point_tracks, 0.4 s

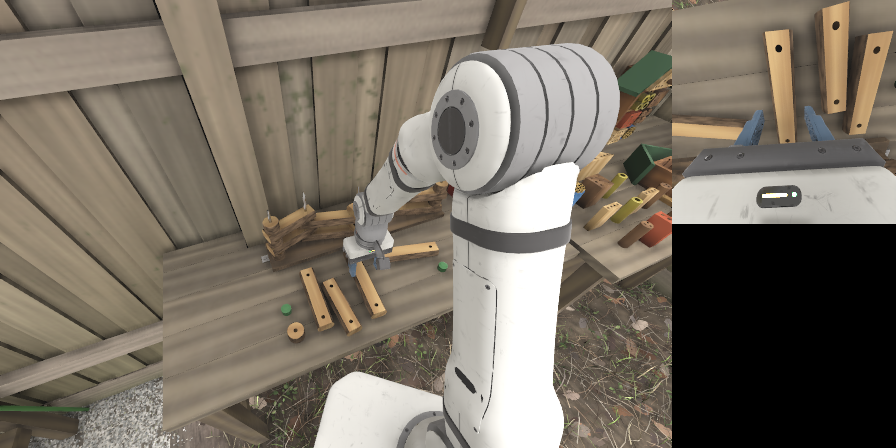R 76 116 749, 0 67 75, -94 24 -22, 58. Base. Head 16 48. Camera 713, 0 -67 -74
0: (367.9, 238.3, 0.660)
1: (377.4, 262.8, 0.758)
2: (350.0, 271.0, 0.740)
base: (0.000, 0.000, 0.000)
head: (0.276, 0.838)

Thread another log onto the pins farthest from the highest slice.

0: (366.8, 246.1, 0.682)
1: (376.2, 268.9, 0.780)
2: (349.5, 277.0, 0.763)
head: (0.274, 0.838)
